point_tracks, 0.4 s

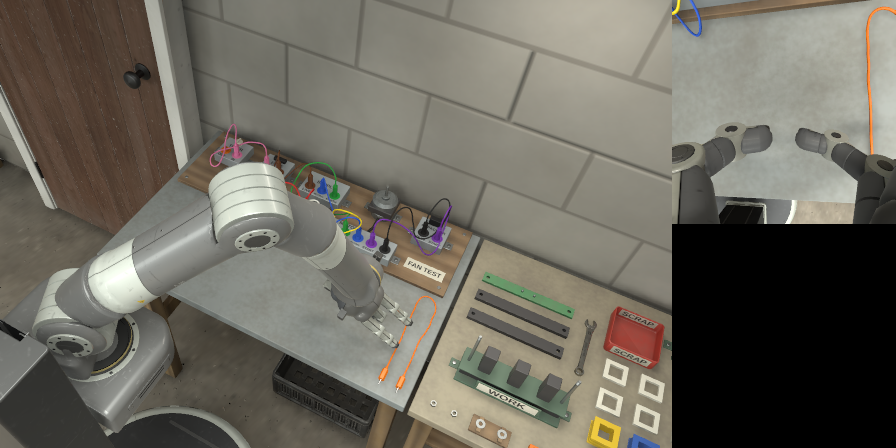R 46 189 1395, 2 30 96, 83 53 -18, 21, tips 0 -23 158, 30 125 157, 0 21 160, -30 125 157. Base. Camera 1289, 6 -64 -77
0: (355.3, 293.4, 1.280)
1: (347.1, 297.8, 1.398)
2: (361.8, 307.4, 1.391)
3: (0.000, -0.023, 0.158)
4: (0.030, 0.125, 0.157)
5: (0.000, 0.021, 0.160)
6: (-0.030, 0.125, 0.157)
base: (0.000, 0.000, 0.000)

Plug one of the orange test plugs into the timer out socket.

0: (379.9, 321.8, 1.269)
1: (369.3, 342.8, 1.370)
2: (386.7, 346.9, 1.363)
3: (0.000, -0.024, 0.158)
4: (0.030, 0.125, 0.156)
5: (0.000, 0.022, 0.160)
6: (-0.030, 0.124, 0.157)
